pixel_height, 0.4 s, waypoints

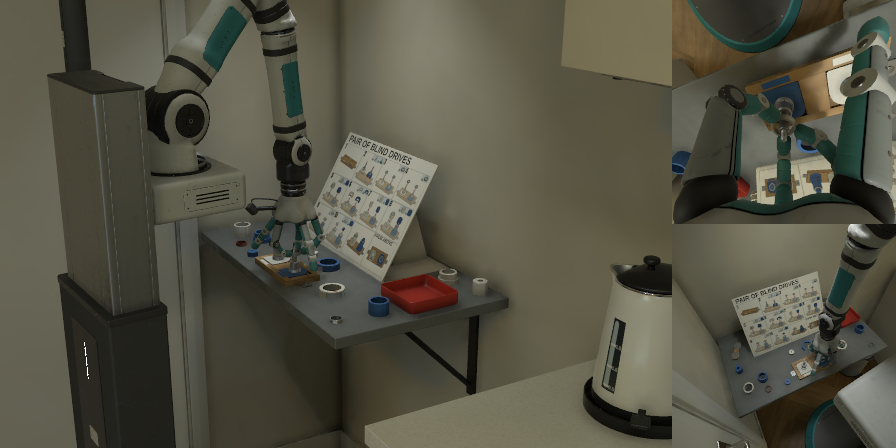R -102 733 2019, 0 100 -1, 71 0 71, 25, tips 0 -21 132, 104 -34 137, 12 17 132, -12 17 132, -98 -32 141. Base. Camera 792, 0 31 95, 100 1 0

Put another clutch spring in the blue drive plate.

R294263036500500500485t500502499i500500500m499498499r501498499l500500500 B500500500
